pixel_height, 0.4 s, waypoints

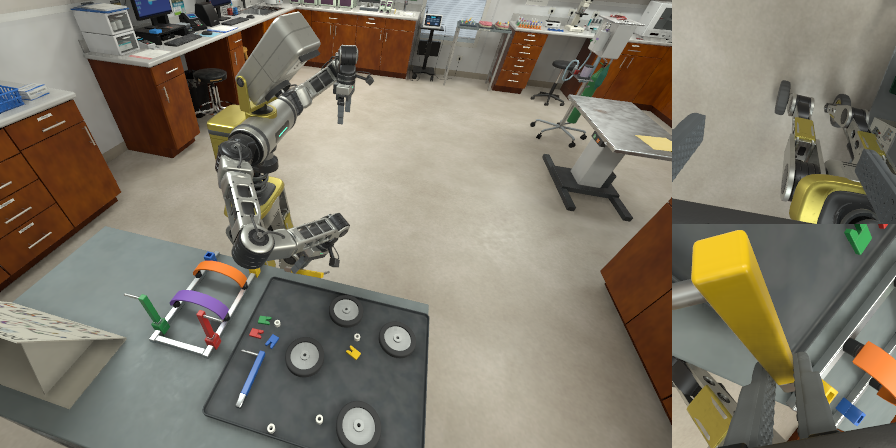R -90 800 654, -59 78 -18, -52 -55 -66, 15. L 55 495 1176, 0 100 0, -25 0 -97, 110. Base. Camera 883, 3 67 74, 100 -5 0

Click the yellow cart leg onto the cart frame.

R298260102449526470485 L343114388 B500500500
